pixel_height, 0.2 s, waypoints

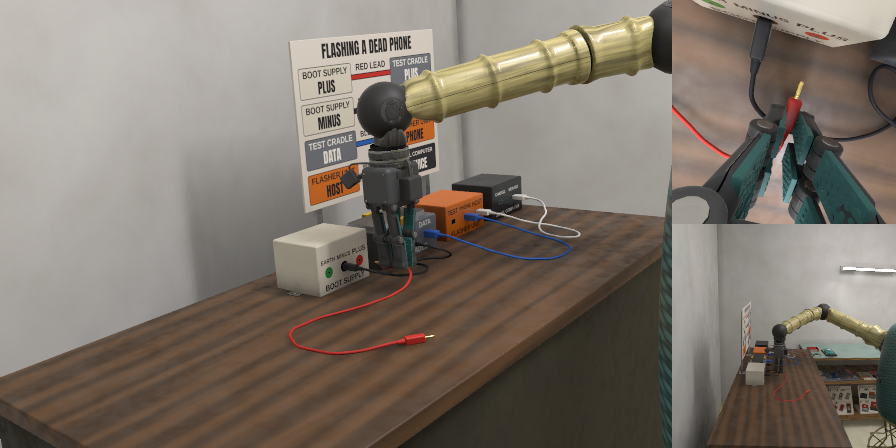R 69 345 1176, 1 100 -1, 68 0 74, 10. Base. Camera 400, -2 24 97, 100 8 0

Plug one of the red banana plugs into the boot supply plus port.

R396255053501499501490 B500500500
